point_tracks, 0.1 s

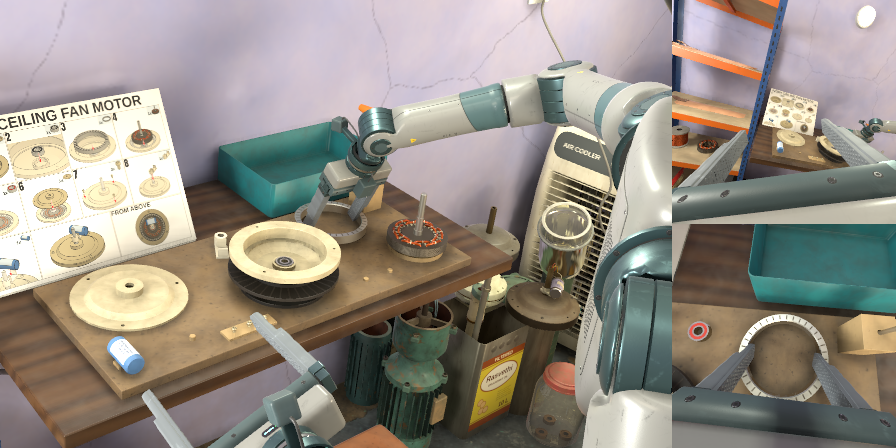R -9 -11 1832, -33 60 73, 81 -21 55, 100. L -135 150 970, -54 -39 75, 78 -56 28, 128. Base. Camera 920, 10 -87 -48
0: (351.4, 179.7, 1.745)
1: (305.7, 223.8, 1.799)
2: (354.6, 211.6, 1.865)
10: (262.6, 425.9, 0.880)
11: (264.2, 322.7, 0.991)
12: (150.0, 406.2, 0.950)
base: (0.000, 0.000, 0.000)

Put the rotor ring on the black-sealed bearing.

0: (353.8, 156.2, 1.718)
1: (304.0, 202.3, 1.769)
2: (359.9, 189.2, 1.843)
10: (263.0, 426.4, 0.880)
11: (264.5, 322.9, 0.990)
12: (150.2, 406.5, 0.949)
